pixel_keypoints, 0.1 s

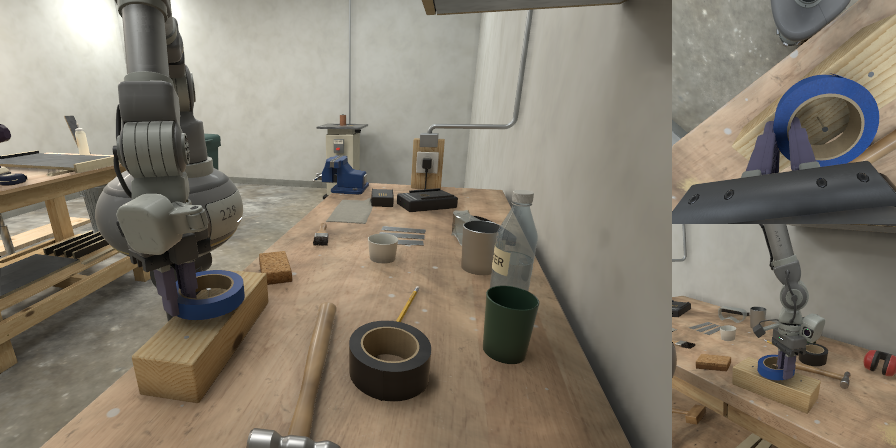R -231 115 569, 1 94 33, 65 -26 71, 18. Camera 388, -1 -94 -33

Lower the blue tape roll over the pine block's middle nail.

R333513507325638492364612521
